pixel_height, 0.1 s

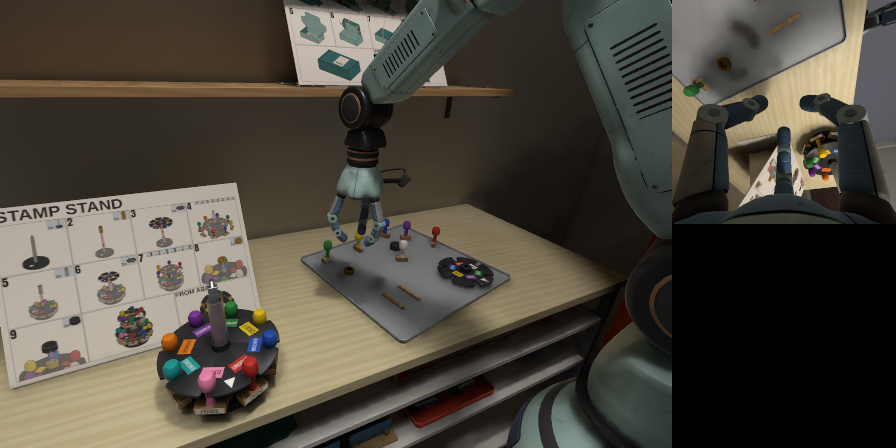R 53 308 630, 0 100 -1, -32 -1 -95, 42, tips 0 -29 146, 25 14 146, -25 15 146. Base. Camera 493, 1 41 91, 100 -3 0

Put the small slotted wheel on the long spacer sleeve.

R382235175501502500501t500500500i500500500m500500500
